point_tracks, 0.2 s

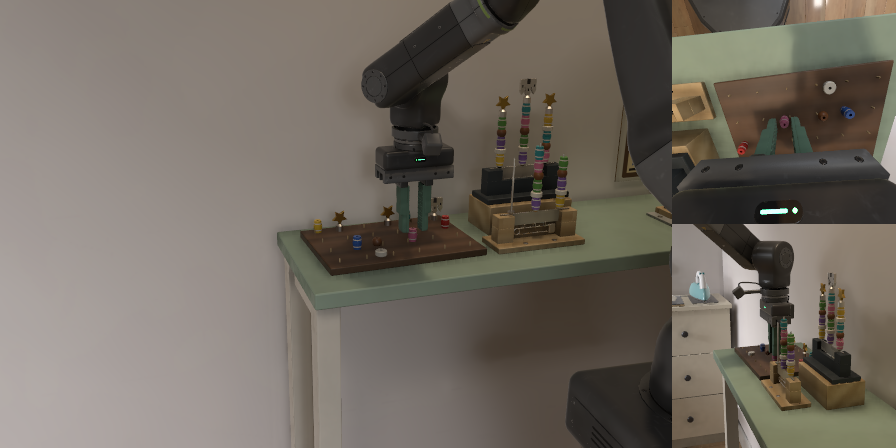R 120 -2 1166, 2 95 32, -96 10 -25, 20. Camera 1262, -1 -95 -33
0: (413.6, 146.2, 1.128)
1: (424.3, 220.5, 1.171)
2: (400.1, 223.1, 1.161)

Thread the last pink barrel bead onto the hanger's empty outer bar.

0: (414.1, 150.1, 1.129)
1: (421.2, 224.3, 1.172)
2: (403.7, 226.2, 1.165)
